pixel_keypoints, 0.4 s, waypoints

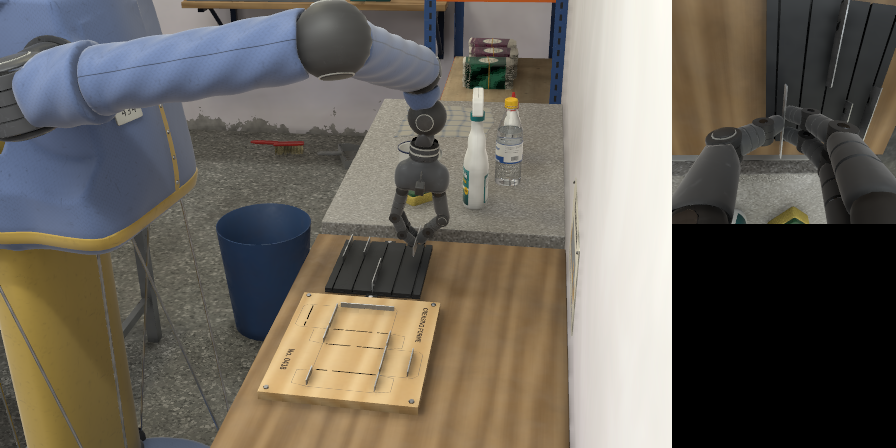R 170 22 1928, -3 89 46, -98 -13 17, 0, tips 0 -10 175, 15 8 177, -15 8 177. Base. Camera 936, -4 -90 -44

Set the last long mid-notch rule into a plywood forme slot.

R583434499584513499572510499t500523487i500481490m500482491 B500500500
